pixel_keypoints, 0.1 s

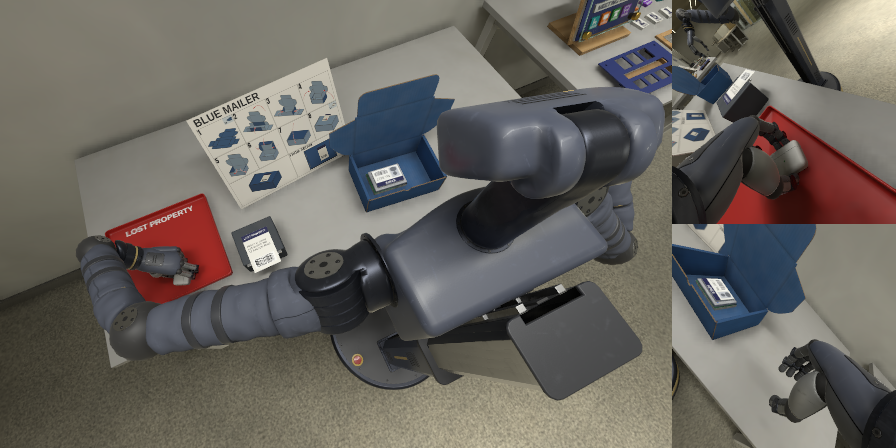R 502 -227 862, 1 38 92, -69 -67 28, 38, tips 15 20 124, 21 73 125, 4 73 125, -12 74 122, -27 76 109. L -441 145 873, 1 38 92, -100 6 -1, 41, tips 15 -18 124, 23 -74 125, 6 -74 125, -10 -40 60, -21 -40 54. Base. Camera 880, -1 -38 -92

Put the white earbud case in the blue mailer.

R701334500685389499665369501t501500500i500500499m500499500l500500500 L324558500339575500354573500t501483497i499509498m500509498r500499498l500500498
